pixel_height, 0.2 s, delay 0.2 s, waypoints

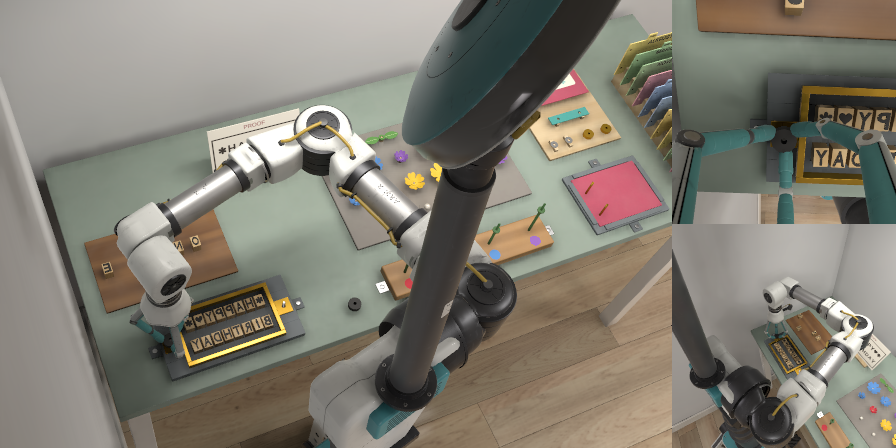R -136 1535 631, 0 100 0, 100 0 -8, 19, tips 0 -16 198, 15 5 199, -13 10 198. Base. Camera 1572, 10 86 50, 99 -11 0

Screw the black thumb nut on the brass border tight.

R169338038501555500496t500522492i466494486m524476486 B500500500
